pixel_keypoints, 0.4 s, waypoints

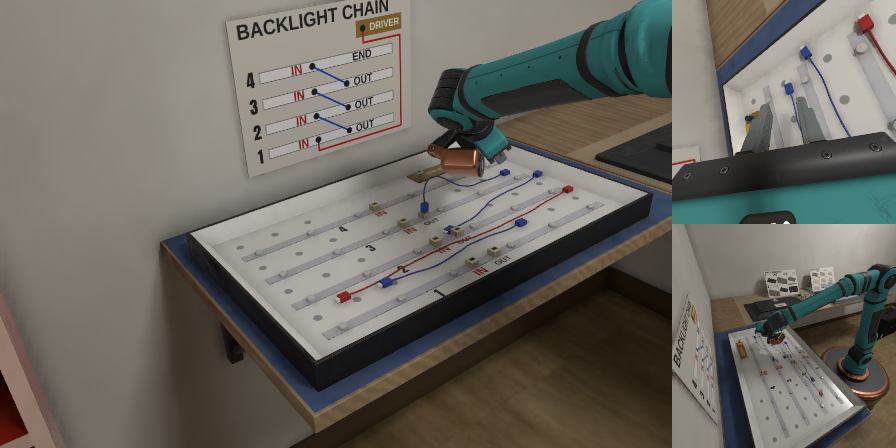R 309 -143 1167, 48 27 83, 45 74 -50, 31. Camera 554, -7 -87 -48

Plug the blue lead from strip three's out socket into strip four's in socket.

R636354547654385535673398528
